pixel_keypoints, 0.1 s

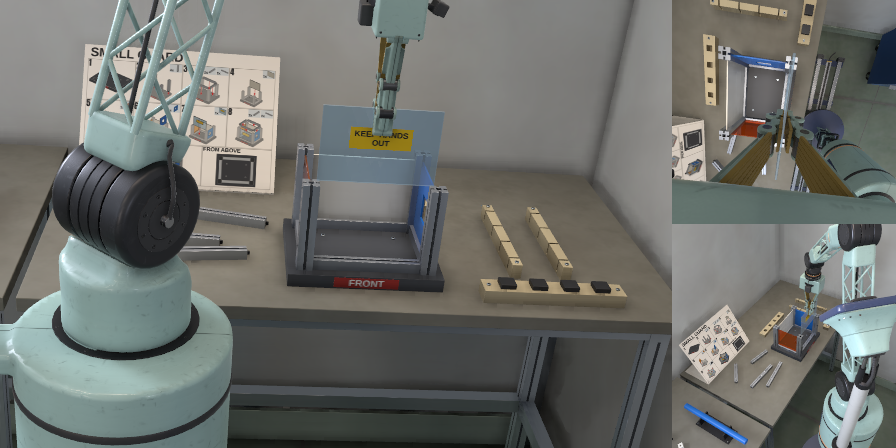R 81 -176 1683, -9 89 44, 8 45 -89, 3. Base. Camera 888, 9 -89 -44

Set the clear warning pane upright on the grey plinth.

R553252502545349500545355503 B500500500
